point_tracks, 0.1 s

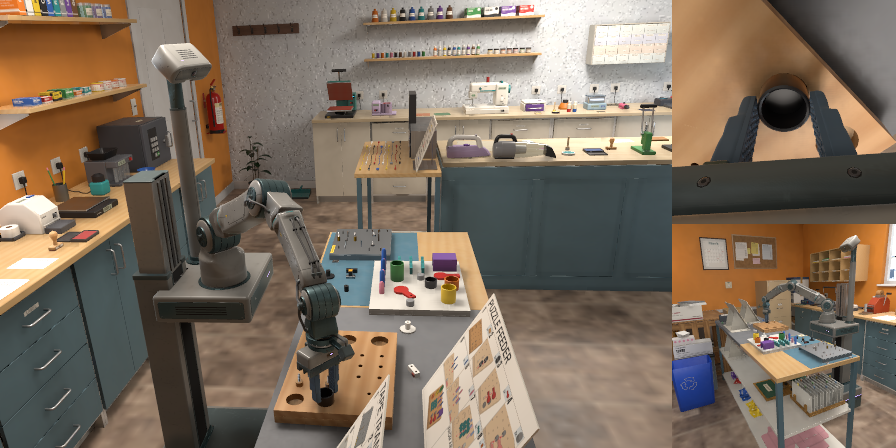R -24 373 1189, 4 94 34, -75 25 -61, 39. Base. Camera 814, -4 -94 -34
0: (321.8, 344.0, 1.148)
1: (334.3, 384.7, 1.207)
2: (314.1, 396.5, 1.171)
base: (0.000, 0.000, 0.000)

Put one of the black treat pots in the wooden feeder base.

0: (322.3, 344.5, 1.148)
1: (333.1, 386.1, 1.204)
2: (316.3, 396.0, 1.174)
